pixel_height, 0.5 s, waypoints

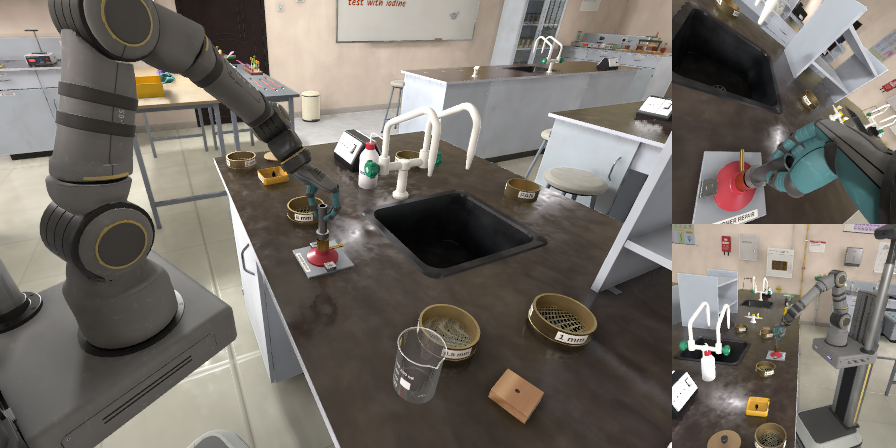R -21 380 667, -1 100 0, 95 1 -31, 12, tips 13 25 104, 20 50 104, 5 50 105. Camera 503, 1 52 85, 100 -2 0

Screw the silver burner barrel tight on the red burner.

R322213122499648499488t502515495i499495498m500494497
